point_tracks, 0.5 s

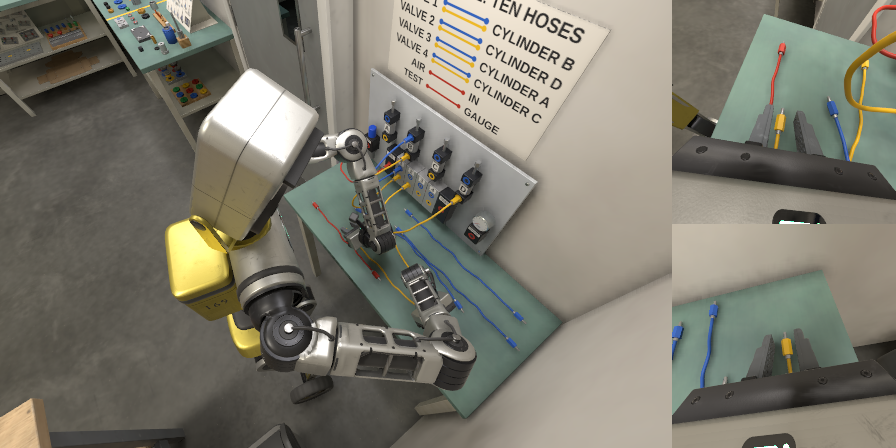R 318 321 891, 50 85 16, -80 53 -29, 28. L 43 12 1100, -44 -19 88, 80 -53 29, 30. Base. Camera 986, -5 -53 -84
0: (428.4, 302.5, 0.871)
1: (453.6, 331.5, 0.898)
2: (441.7, 342.3, 0.884)
10: (365.6, 234.2, 0.995)
11: (353.1, 222.7, 1.107)
12: (341.8, 230.3, 1.093)
base: (0.000, 0.000, 0.000)

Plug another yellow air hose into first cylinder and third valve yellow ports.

0: (427.3, 304.9, 0.896)
1: (451.1, 334.1, 0.921)
2: (440.1, 343.6, 0.909)
10: (364.8, 238.9, 1.020)
11: (352.0, 227.6, 1.131)
12: (342.8, 233.8, 1.120)
